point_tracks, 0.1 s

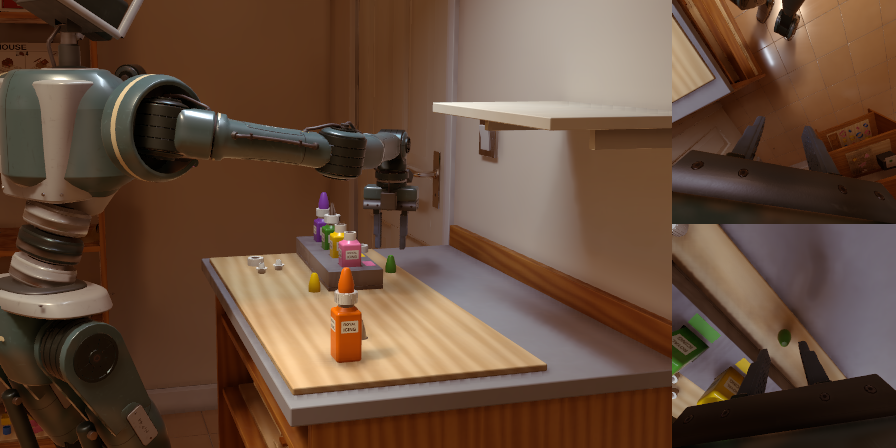R 115 39 1916, -1 98 18, 98 5 -21, 40. L -467 -129 2106, 0 98 19, -92 -7 39, 52. Base. Camera 1320, 0 -98 -18
0: (390.5, 185.4, 1.894)
1: (375.3, 240.9, 1.922)
2: (403.6, 242.4, 1.909)
10: (131.7, 115.6, 2.084)
11: (121.3, 166.8, 2.120)
12: (147.1, 168.2, 2.092)
base: (0.000, 0.000, 0.000)

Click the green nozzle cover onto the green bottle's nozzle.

0: (390.1, 189.1, 1.896)
1: (375.4, 244.6, 1.924)
2: (403.6, 245.9, 1.912)
10: (131.6, 115.6, 2.084)
11: (121.2, 166.8, 2.120)
12: (147.0, 168.2, 2.092)
